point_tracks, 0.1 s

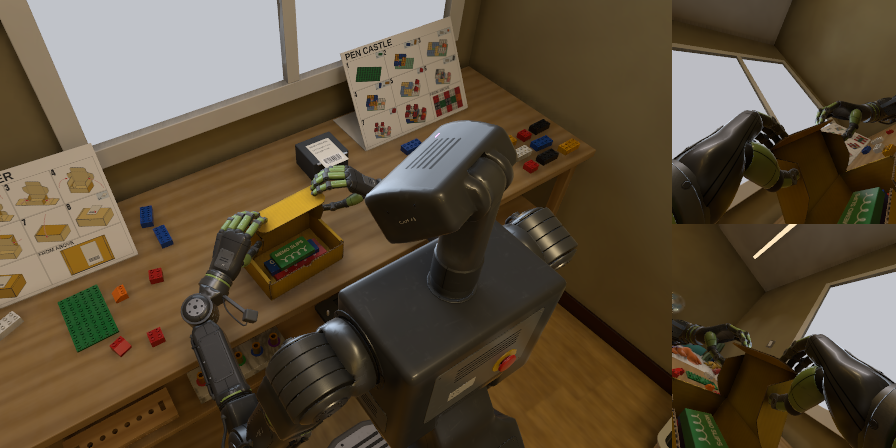R -34 -60 1289, -93 33 16, -33 -58 -74, 49, tips 14 15 125, 21 79 126, 4 79 126, -12 78 122, -27 79 109. L -172 20 1215, 38 -39 84, -17 86 48, 48, tips 14 -15 125, 21 -78 125, 4 -78 125, -13 -78 121, -27 -80 109. Base. Camera 1082, 0 -68 -73
0: (367.9, 180.7, 1.270)
1: (325.6, 206.7, 1.315)
2: (315.4, 189.0, 1.263)
3: (0.014, 0.015, 0.125)
4: (0.021, 0.079, 0.126)
5: (0.004, 0.079, 0.126)
6: (-0.012, 0.078, 0.122)
7: (-0.027, 0.079, 0.109)
10: (229.3, 255.3, 1.114)
11: (256.8, 244.7, 1.231)
12: (259.8, 218.7, 1.199)
13: (0.014, -0.015, 0.125)
14: (0.021, -0.078, 0.125)
15: (0.004, -0.078, 0.125)
16: (-0.013, -0.078, 0.121)
17: (-0.027, -0.080, 0.109)
base: (0.000, 0.000, 0.000)

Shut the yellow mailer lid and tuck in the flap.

0: (372.5, 191.7, 1.276)
1: (329.1, 215.1, 1.319)
2: (320.2, 198.6, 1.266)
3: (0.015, 0.014, 0.125)
4: (0.021, 0.077, 0.125)
5: (0.004, 0.077, 0.125)
6: (-0.012, 0.077, 0.122)
10: (235.2, 266.7, 1.119)
11: (261.1, 252.7, 1.235)
12: (264.9, 227.8, 1.200)
13: (0.015, -0.014, 0.125)
15: (0.004, -0.077, 0.126)
16: (-0.013, -0.077, 0.122)
